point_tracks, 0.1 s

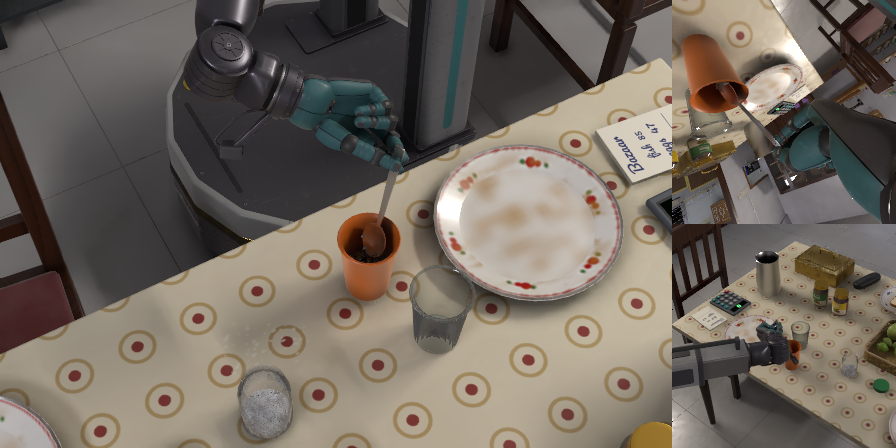R 67 -73 1302, 73 59 -34, 54 -20 82, 0, tips 15 43 122, 24 57 121, 6 51 122, -8 29 64, -17 31 57. Camera 1243, 0 -56 -83
0: (317.2, 102.9, 1.342)
1: (388.0, 161.6, 1.293)
2: (396.5, 159.0, 1.310)
3: (0.015, 0.043, 0.122)
4: (0.024, 0.057, 0.121)
5: (0.006, 0.051, 0.122)
6: (-0.008, 0.029, 0.064)
7: (-0.017, 0.031, 0.057)

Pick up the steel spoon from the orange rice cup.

0: (317.2, 103.0, 1.342)
1: (388.0, 161.7, 1.294)
2: (396.5, 159.0, 1.310)
3: (0.016, 0.082, 0.096)
4: (0.021, 0.044, 0.117)
5: (0.003, 0.025, 0.102)
6: (-0.008, 0.029, 0.063)
7: (-0.016, 0.031, 0.058)
